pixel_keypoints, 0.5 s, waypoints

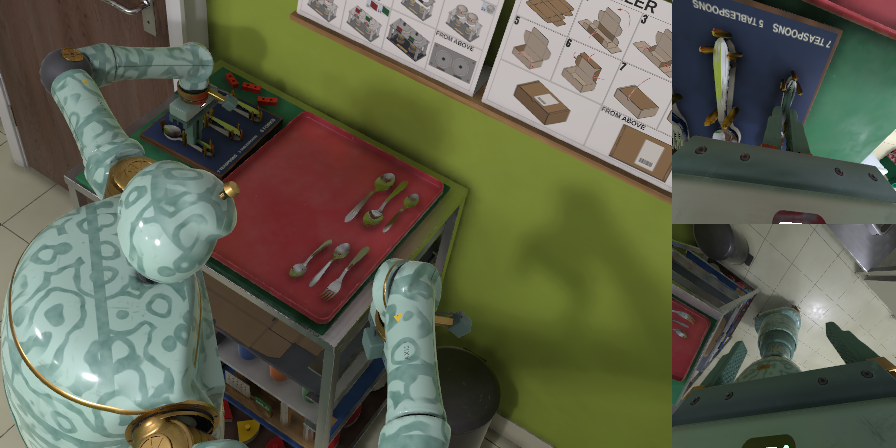R 78 222 1240, -7 65 75, 26 74 -62, 110. L -317 -196 1878, -12 65 75, -52 60 -61, 8. Base. Camera 2225, 7 -65 -75

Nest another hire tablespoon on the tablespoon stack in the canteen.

R561654500 L358307500353375499364361502
